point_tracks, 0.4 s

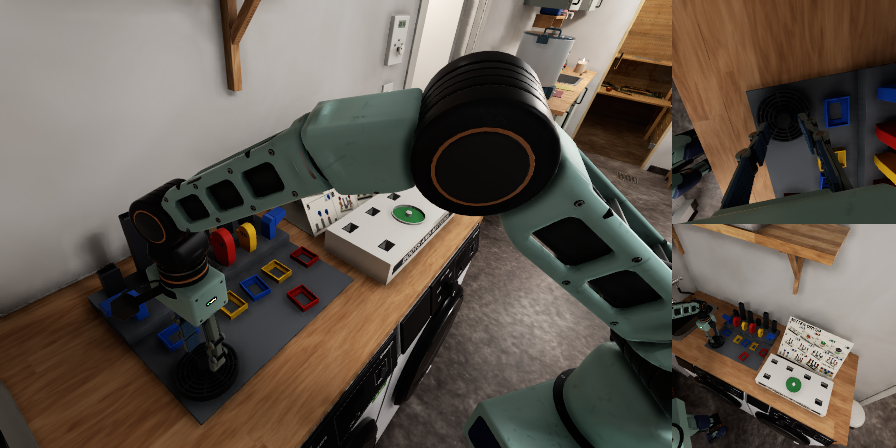R -226 212 579, -9 81 58, -84 -37 39, 50. Base. Camera 604, 9 -81 -58
0: (191.0, 300.0, 0.509)
1: (216.7, 358.4, 0.565)
2: (188.4, 337.1, 0.593)
base: (0.000, 0.000, 0.000)

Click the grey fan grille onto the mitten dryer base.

0: (193.1, 309.6, 0.521)
1: (218.1, 365.8, 0.578)
2: (190.2, 344.7, 0.605)
